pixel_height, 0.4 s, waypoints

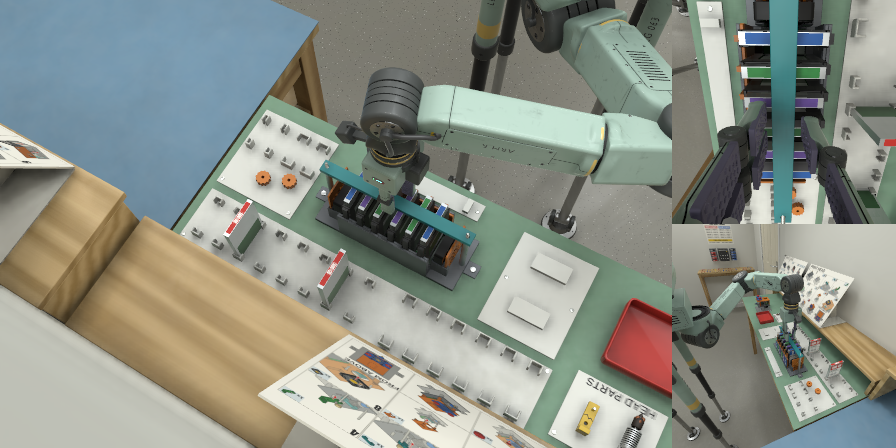R 1 1002 470, 0 100 0, -51 0 -86, 28. Base. Camera 1146, -8 92 39, 100 9 0

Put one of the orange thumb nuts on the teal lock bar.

R309158159500472499510 B500500500
